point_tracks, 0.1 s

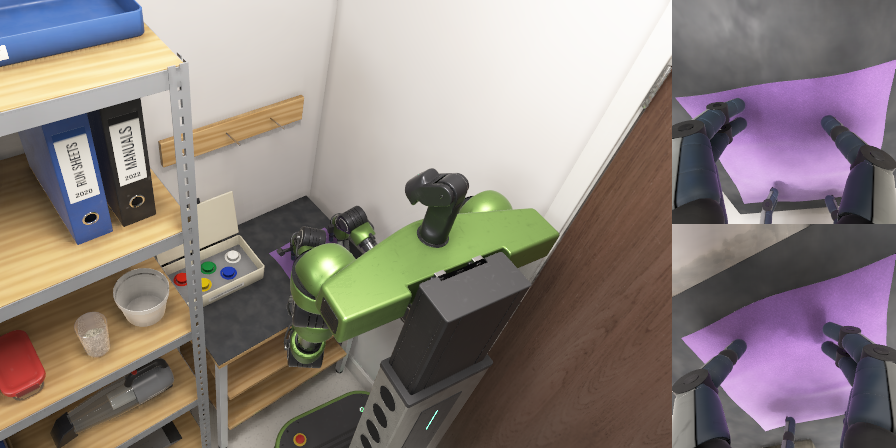R 1 89 2029, -13 68 72, 36 71 -61, 84, tips 0 -51 146, 12 50 147, -12 50 147. L -131 151 1945, -13 69 72, -37 -70 61, 83, tips 0 51 146, 12 -50 147, -12 -49 147. Camera 2295, 14 -68 -72
0: (339.7, 225.1, 1.943)
1: (330.1, 237.4, 2.060)
2: (340.5, 258.6, 1.997)
3: (0.000, -0.051, 0.146)
4: (0.012, 0.050, 0.147)
5: (-0.012, 0.050, 0.147)
10: (300.2, 243.9, 1.859)
11: (292.3, 255.7, 1.977)
12: (302.1, 278.2, 1.914)
13: (0.000, 0.051, 0.146)
14: (0.012, -0.050, 0.147)
15: (-0.012, -0.049, 0.147)

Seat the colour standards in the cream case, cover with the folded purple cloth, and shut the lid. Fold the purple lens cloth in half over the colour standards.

0: (339.2, 228.3, 1.954)
1: (329.5, 240.2, 2.072)
2: (339.9, 261.5, 2.008)
3: (0.000, -0.052, 0.146)
10: (299.8, 247.1, 1.870)
11: (292.0, 258.6, 1.988)
12: (301.7, 281.2, 1.924)
13: (0.000, 0.050, 0.145)
15: (-0.012, -0.050, 0.147)
